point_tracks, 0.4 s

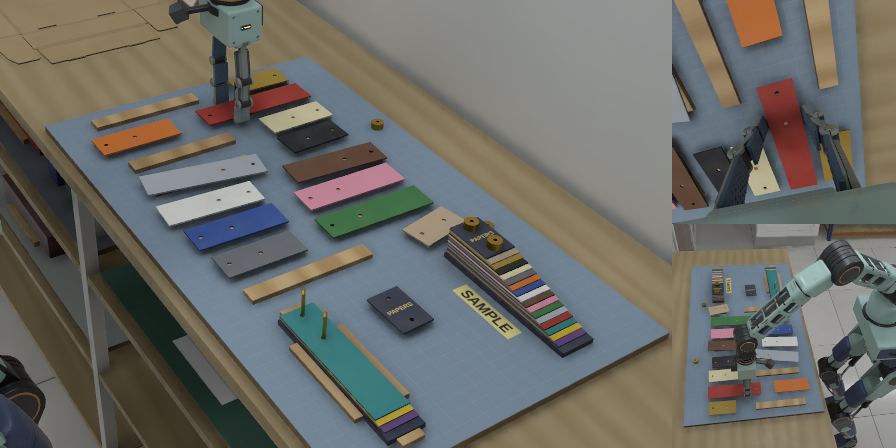R -171 -202 1680, -5 80 60, -56 -52 64, 55. Base. Camera 894, 5 -80 -60
0: (229.5, 32.9, 1.608)
1: (241.9, 110.0, 1.656)
2: (218.9, 89.5, 1.705)
base: (0.000, 0.000, 0.000)

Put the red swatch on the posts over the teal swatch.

0: (229.2, 33.6, 1.609)
1: (240.2, 109.3, 1.660)
2: (220.0, 91.3, 1.702)
